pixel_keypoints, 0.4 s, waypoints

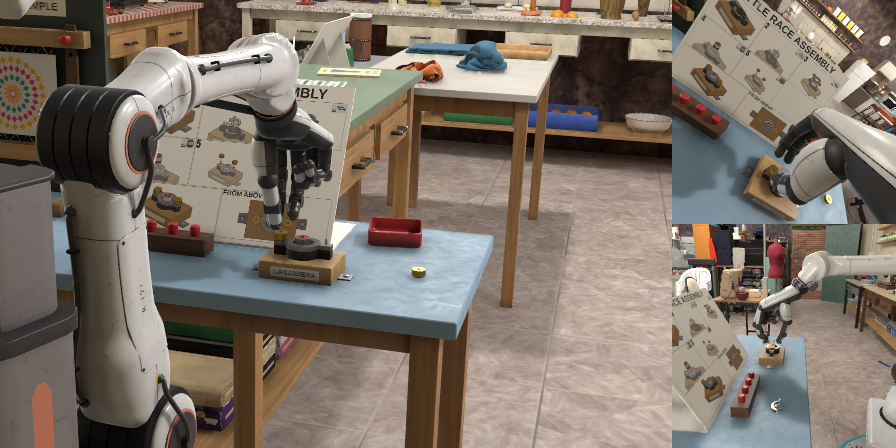R -88 -20 1578, 0 94 34, 27 -32 91, 28, tips 21 42 177, 34 91 178, 9 92 178, -14 57 94, -30 56 85. Base. Camera 1334, 3 -96 -29

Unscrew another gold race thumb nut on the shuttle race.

R443387503439502504448489501t500502500i500499500m500498500r499500500l501500500 B500500500
